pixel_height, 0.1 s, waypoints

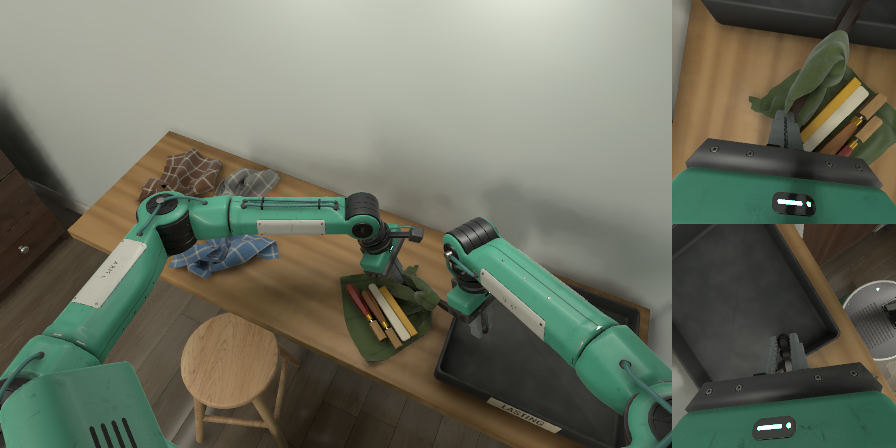R 279 821 367, 26 92 -29, -74 0 -67, 18. L 143 893 518, 44 89 -13, -44 8 -89, 2. Base. Camera 927, 0 80 60, 100 0 0

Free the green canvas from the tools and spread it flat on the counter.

R481326107500502499490 L395274034501500501498 B500499500
